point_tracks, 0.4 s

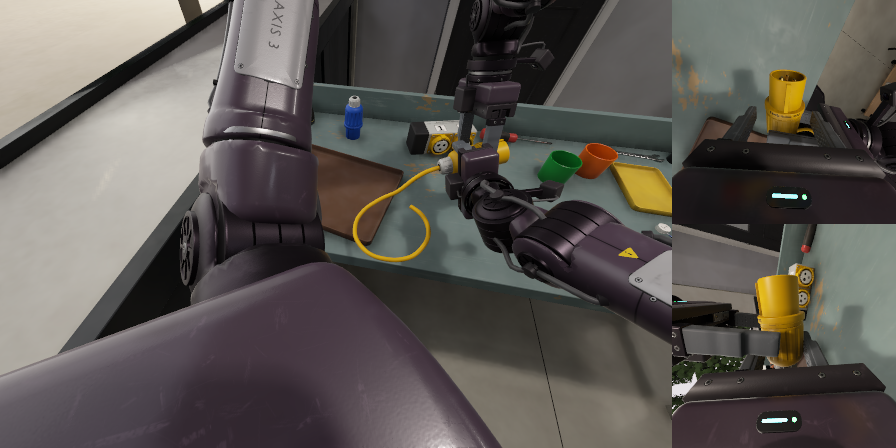R 236 -121 538, 7 -57 82, 24 81 54, 48. L 255 -132 522, 7 84 54, 7 54 -84, 78. Camera 503, 0 -62 -78
0: (480.7, 188.7, 0.439)
1: (458.4, 142.3, 0.519)
2: (458.5, 175.6, 0.556)
10: (486.7, 79.7, 0.457)
11: (486.0, 160.9, 0.481)
12: (460.5, 143.8, 0.563)

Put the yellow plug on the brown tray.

0: (481.0, 188.6, 0.439)
1: (458.7, 144.7, 0.522)
2: (458.7, 173.4, 0.553)
10: (484.1, 91.4, 0.466)
11: (483.7, 170.5, 0.490)
12: (459.0, 152.3, 0.573)
